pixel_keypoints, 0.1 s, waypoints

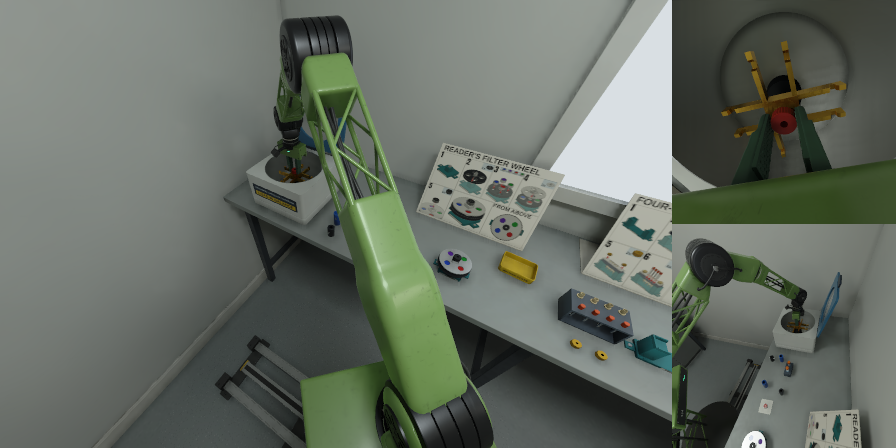R -177 -225 1132, 0 70 72, -86 -37 35, 28. Base. Head -12 46. Camera 794, 0 -69 -72

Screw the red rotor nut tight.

R455384500461424500456419499 B500500500 E501499
